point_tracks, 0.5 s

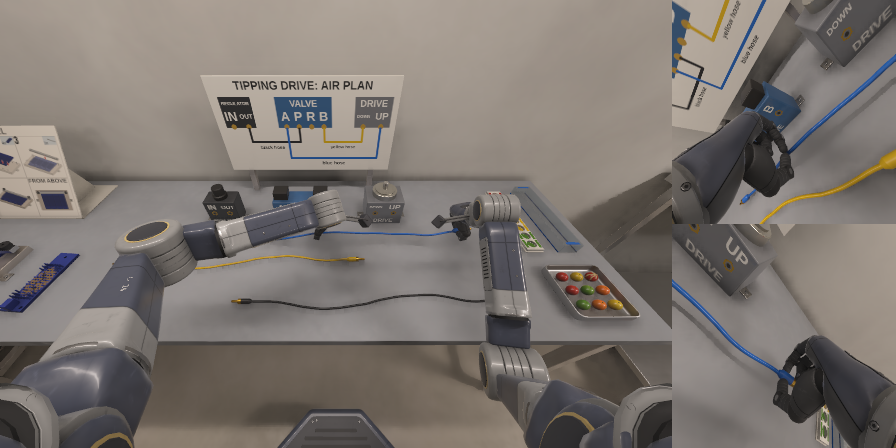R 364 26 715, 26 65 71, -1 -74 67, 2, tips 18 34 106, 18 58 107, 6 45 63, -10 43 56, -22 42 51. L -60 26 714, -26 66 71, 1 73 -68, 0, tips 18 -37 107, 20 -52 108, 6 -45 64, -10 -43 57, -22 -41 52. Base. Head 0 46. Camera 588, 0 -70 -72
0: (461.2, 203.2, 0.629)
1: (457.9, 234.4, 0.708)
2: (455.3, 228.8, 0.723)
3: (0.018, 0.034, 0.106)
4: (0.018, 0.058, 0.107)
5: (0.006, 0.045, 0.063)
6: (-0.010, 0.043, 0.056)
7: (-0.022, 0.042, 0.051)
10: (324.4, 203.0, 0.630)
11: (314.9, 234.2, 0.708)
12: (315.2, 229.2, 0.721)
13: (0.018, -0.037, 0.107)
14: (0.020, -0.052, 0.108)
15: (0.006, -0.045, 0.064)
16: (-0.010, -0.043, 0.057)
17: (-0.022, -0.041, 0.052)
base: (0.000, 0.000, 0.000)
head: (0.000, 0.799)

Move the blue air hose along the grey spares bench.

0: (464.8, 218.5, 0.672)
1: (462.7, 246.0, 0.749)
2: (460.5, 241.0, 0.763)
3: (0.017, 0.038, 0.104)
4: (0.019, 0.054, 0.106)
5: (0.006, 0.045, 0.062)
7: (-0.021, 0.042, 0.051)
10: (339.1, 218.8, 0.671)
11: (327.5, 246.4, 0.748)
12: (327.5, 241.3, 0.762)
13: (0.019, -0.044, 0.102)
14: (0.021, -0.047, 0.104)
15: (0.006, -0.045, 0.063)
16: (-0.011, -0.043, 0.056)
17: (-0.022, -0.042, 0.051)
head: (-0.002, 0.798)
